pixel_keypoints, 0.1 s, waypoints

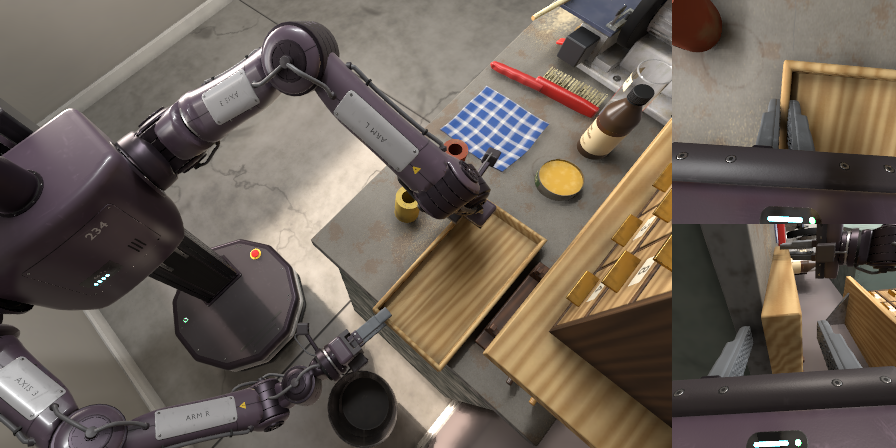R 98 192 739, 79 -60 16, -11 -39 -91, 66. L 285 -32 798, 35 13 93, 71 61 -35, 7. Camera 778, -11 -39 -91

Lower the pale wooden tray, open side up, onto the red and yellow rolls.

R501696499546641476547635526 L625462499630482501623473498
